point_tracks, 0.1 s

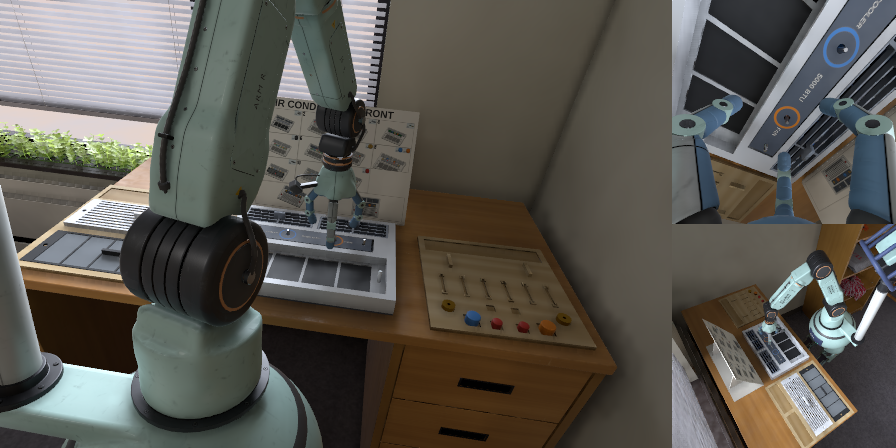R -8 6 870, -7 83 55, 7 -55 83, 94, tips 0 -60 147, 46 26 147, -45 26 146. Base. Camera 562, 7 -84 -54
0: (335.2, 177.3, 0.804)
1: (329.4, 240.5, 0.823)
2: (333.4, 212.2, 0.917)
3: (0.000, -0.060, 0.147)
4: (0.046, 0.026, 0.147)
5: (-0.045, 0.026, 0.146)
base: (0.000, 0.000, 0.000)

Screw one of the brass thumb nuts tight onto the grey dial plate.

0: (348.1, 182.0, 0.790)
1: (343.1, 243.6, 0.817)
2: (344.1, 219.2, 0.896)
3: (0.000, -0.052, 0.146)
4: (0.036, 0.020, 0.143)
5: (-0.034, 0.020, 0.141)
